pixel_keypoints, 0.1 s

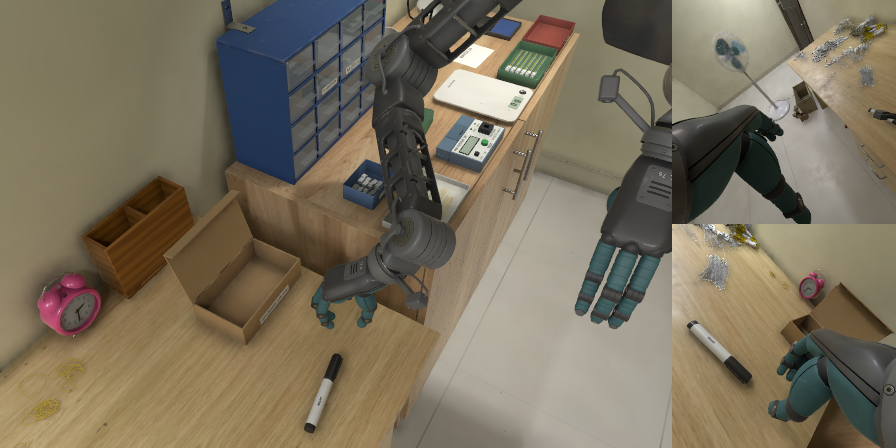R 16 160 895, 1 69 72, -99 -7 8, 37, tips 15 21 125, 24 72 125, 6 73 125, -10 40 66. L 297 52 602, 1 69 72, 51 -62 60, 96, tips 15 12 123, 21 -106 124, 4 -106 125, -13 -107 122. Base. Camera 786, -1 -70 -72

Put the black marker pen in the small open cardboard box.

R514608444528680446497670452t500500500i500500500m500500500r500500501 L804451499772519500750623500 B500500500
